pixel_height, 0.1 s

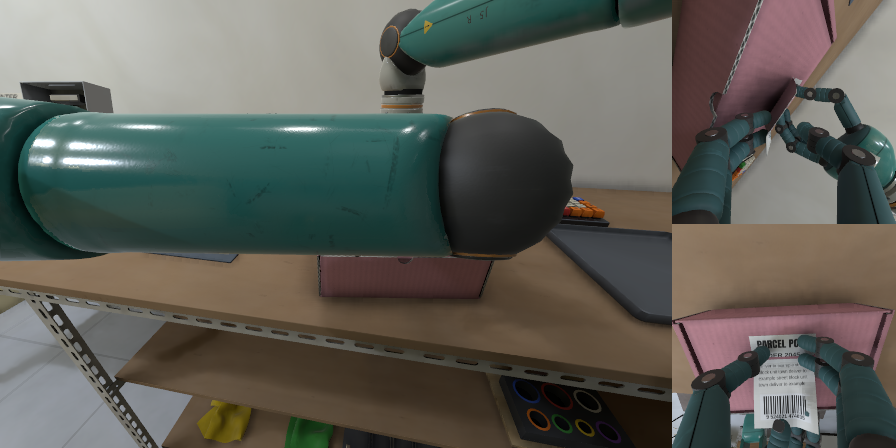R 96 183 398, 1 100 -2, 100 -1 -1, 30, tips 0 -24 145, 12 23 146, -12 23 147. L 100 156 329, 11 47 87, -47 -75 47, 28, tips 0 23 145, 12 -22 147, -12 -23 146. Base. Head 0 28. Camera 275, 0 47 88, 100 0 0

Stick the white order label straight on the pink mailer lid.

R391211086499500500502t500499501i500502501m500500500 L405212120500500500501t500500500i500499500m500500500 B500500500
